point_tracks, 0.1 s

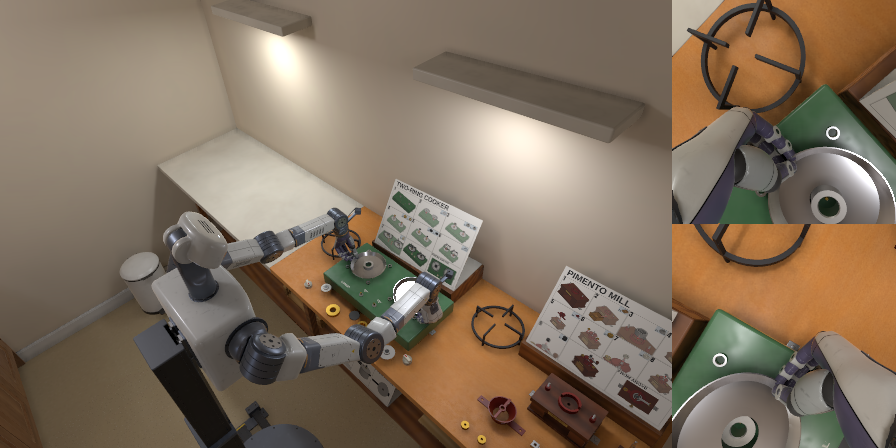R 333 324 1680, -23 21 95, 55 84 -5, 0, tips 15 41 124, 18 53 125, 4 51 124, -12 46 120, -28 50 109. L 85 139 1934, 53 84 13, 32 -6 -95, 0, tips 16 -40 124, 22 -52 125, 4 -50 124, -12 -45 120, -28 -50 109. Base. Camera 2323, -11 -75 -66
0: (438.0, 308.4, 1.566)
1: (422.1, 307.1, 1.680)
2: (425.1, 311.6, 1.679)
3: (0.015, 0.041, 0.124)
4: (0.018, 0.053, 0.125)
5: (0.004, 0.051, 0.124)
6: (-0.012, 0.046, 0.120)
7: (-0.028, 0.050, 0.109)
10: (340.1, 231.9, 1.918)
11: (355.5, 255.2, 1.924)
12: (353.8, 255.1, 1.943)
13: (0.016, -0.040, 0.124)
14: (0.022, -0.052, 0.125)
15: (0.004, -0.050, 0.124)
16: (-0.012, -0.045, 0.120)
17: (-0.028, -0.050, 0.109)
base: (0.000, 0.000, 0.000)

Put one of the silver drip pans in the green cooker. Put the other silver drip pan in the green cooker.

0: (437.8, 308.8, 1.568)
1: (421.9, 307.4, 1.683)
2: (424.9, 312.0, 1.682)
3: (0.015, 0.040, 0.124)
4: (0.019, 0.054, 0.125)
5: (0.004, 0.053, 0.124)
6: (-0.012, 0.048, 0.120)
7: (-0.028, 0.052, 0.109)
10: (340.5, 232.1, 1.920)
11: (356.0, 255.3, 1.925)
12: (354.3, 255.3, 1.944)
13: (0.015, -0.039, 0.124)
14: (0.021, -0.054, 0.125)
15: (0.002, -0.052, 0.124)
16: (-0.012, -0.047, 0.121)
17: (-0.028, -0.051, 0.109)
